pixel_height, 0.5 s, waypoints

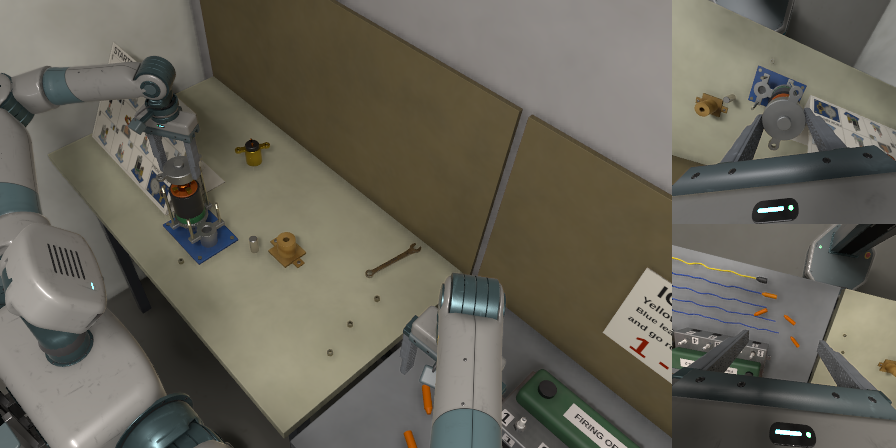R 173 885 406, 0 100 0, -72 0 69, 128. L -366 989 1018, 0 100 0, -95 0 31, 74. Base. Camera 1202, 0 76 65, 100 -1 0

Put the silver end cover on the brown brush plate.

R441393317500500500500 L179173197500500500490 B500500500
